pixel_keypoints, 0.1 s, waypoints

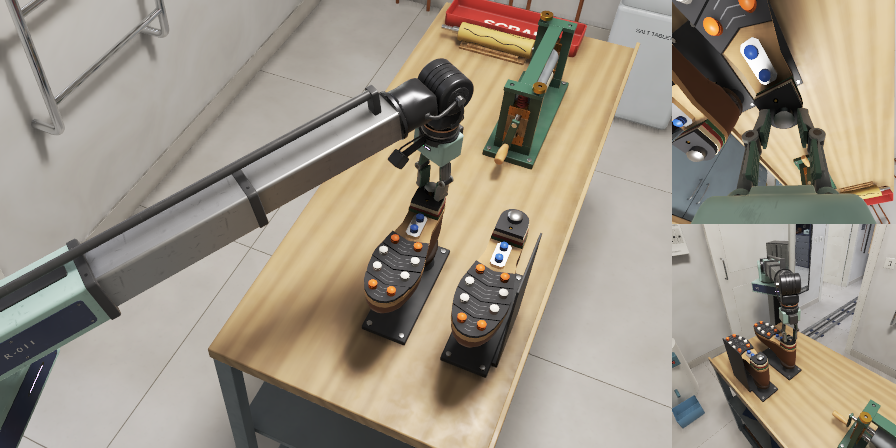R 178 -72 1374, 1 66 75, -64 -58 51, 35. Base. Camera 1210, -1 -66 -75

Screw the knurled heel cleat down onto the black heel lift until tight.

R601368500610435514579445486 B500500500
